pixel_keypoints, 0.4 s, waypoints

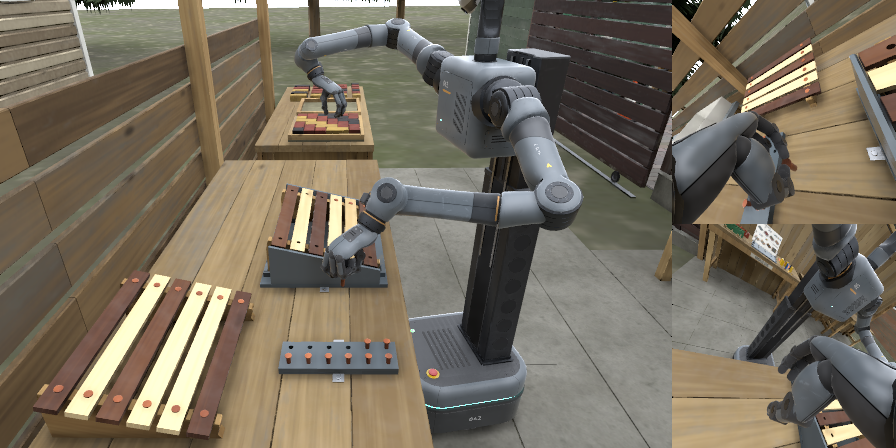R -11 -422 1678, 1 89 46, 87 22 -44, 43, tips 17 17 124, 26 77 125, 6 76 125, -15 77 121. L 15 124 1035, -2 89 45, 87 -20 44, 1, tips 16 -31 108, 25 -54 109, 6 -44 67, -13 -41 59. Base. Camera 702, -1 -88 -47

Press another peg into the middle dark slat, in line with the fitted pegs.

R496283500t500500500i500500500r500500500 L503451611501515601495516607t501495498i499504498m500500500r500500500 B500500500
